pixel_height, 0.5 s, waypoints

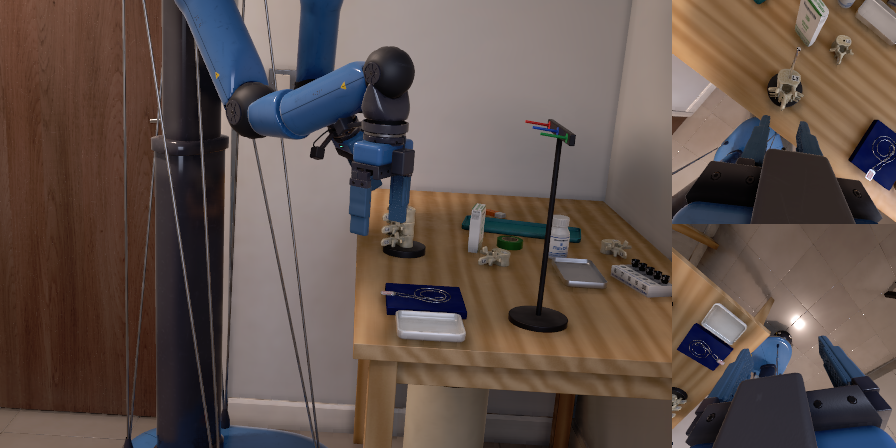R 83 336 1251, 0 100 0, -60 0 -80, 94. L 96 408 1851, 45 86 22, 43 0 -90, 39. Base. Camera 584, 1 27 96, 100 -5 0

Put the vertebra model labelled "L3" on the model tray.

R378218249500500500500 L369181171500500500500 B500500500
